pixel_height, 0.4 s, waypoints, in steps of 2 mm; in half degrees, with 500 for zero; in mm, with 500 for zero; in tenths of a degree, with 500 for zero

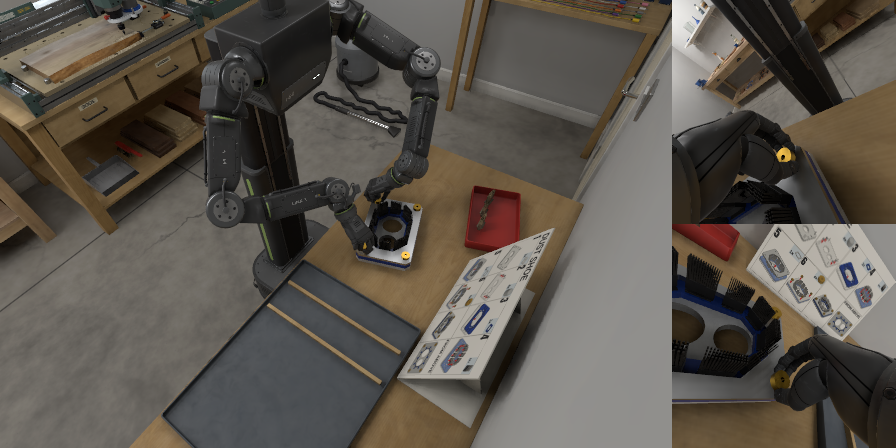R 29 975 705, 0 100 0, 67 0 -74, 15, tips 6 27 103, 21 53 105, 6 55 105, -8 34 51, -17 33 46. L 88 975 892, 1 100 0, 97 -1 -24, 14, tips 14 -27 104, 21 -51 105, 4 -55 105, -9 -36 47, -18 -35 42. Base. Camera 1873, -4 78 63, 100 5 0

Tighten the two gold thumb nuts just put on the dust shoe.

R361245449500509500485t514524491i498490496m499488495r500500498l500500498 L377198448500501500486t492477490i498507497m500511495r500501500l500500500 B500500500
